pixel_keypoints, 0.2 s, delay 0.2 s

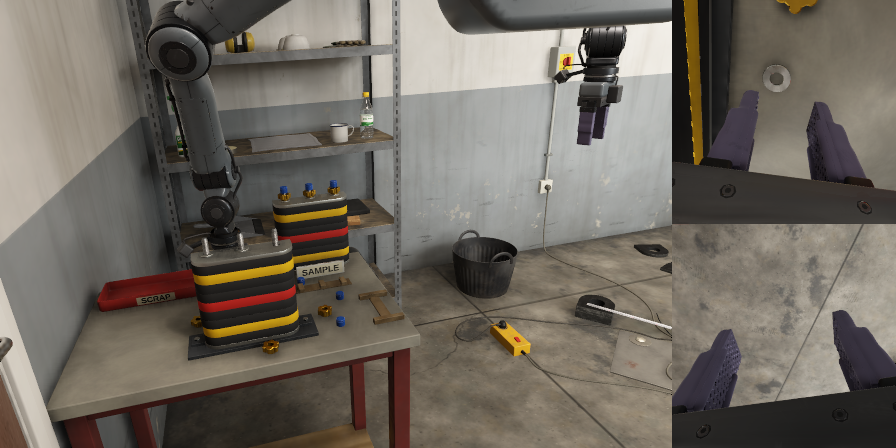R 591 -203 1072, 5 93 36, 70 -29 65, 76. L -233 159 1054, 6 93 36, -25 -33 91, 41. Base. Camera 573, -5 -93 -36

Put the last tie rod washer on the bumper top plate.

R760288500 L389560505
